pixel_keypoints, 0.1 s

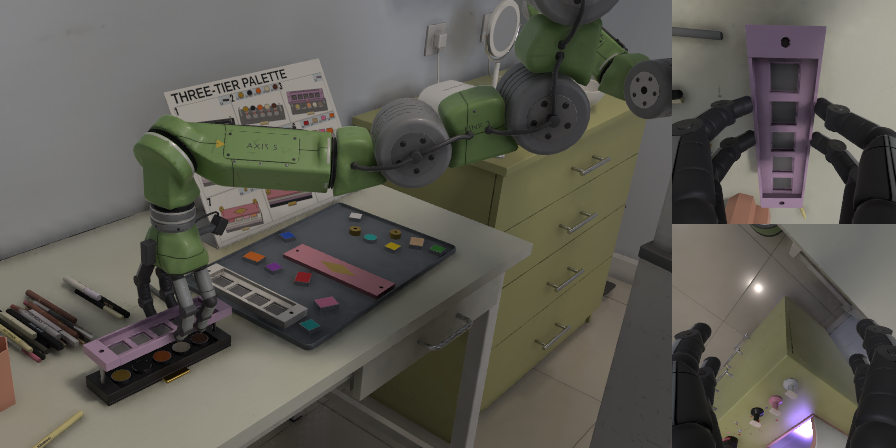R 391 -189 1603, -6 90 44, -100 -5 -4, 126, tips 18 -74 147, 18 74 147, -18 74 147, -18 -74 147. L -228 133 1112, -7 90 44, 72 35 -60, 50, tips 18 33 146, 18 -34 146, -18 -33 146, -18 33 146. Base. Camera 695, 6 -90 -44

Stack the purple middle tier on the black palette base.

R698276500723364500653359500 L338527501352650505329625497t500484496i500524493m500524493r500477493 B500500500
